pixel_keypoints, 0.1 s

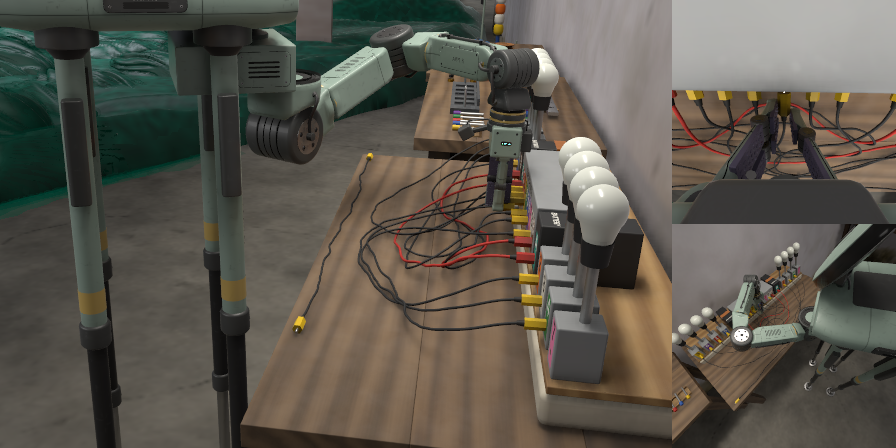R 304 -45 1455, -3 93 37, -15 36 -92, 14. Base. Camera 588, 2 -93 -37

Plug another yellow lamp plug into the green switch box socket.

R672370500664460496665465504 B500500500
